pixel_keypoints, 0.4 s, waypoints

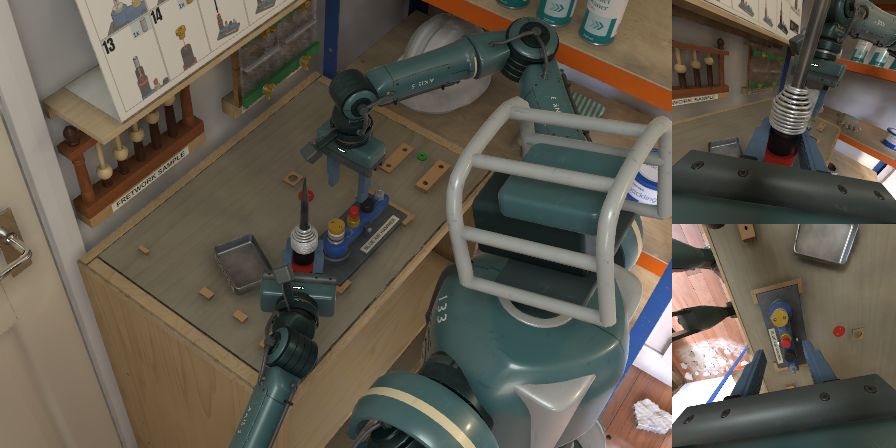R 21 -65 1424, -2 65 76, -80 -47 38, 51. L -50 38 1297, 7 -69 72, 100 8 -1, 35. Base. Camera 2101, 4 -65 -76

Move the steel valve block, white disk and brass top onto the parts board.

R504403507517487508487461506 L433647480472566477445556482 B500500500
